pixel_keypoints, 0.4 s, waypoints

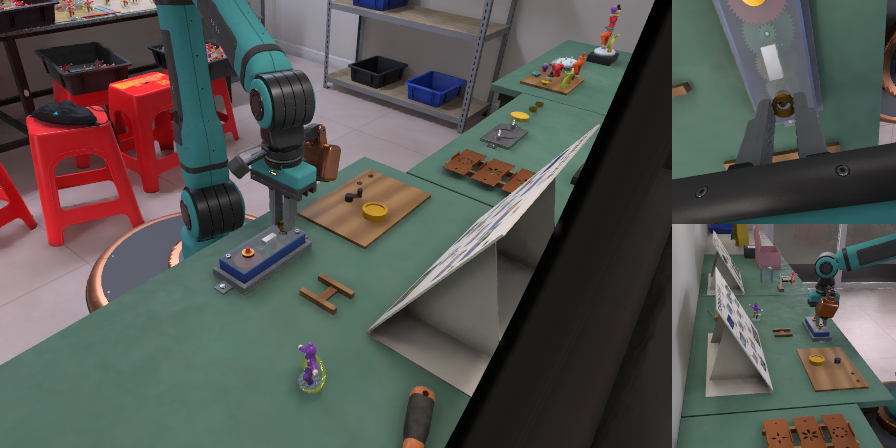R -95 -6 888, -6 82 57, -79 -39 48, 18. Camera 570, 6 -82 -57

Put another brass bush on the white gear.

R446412506451503511443496501
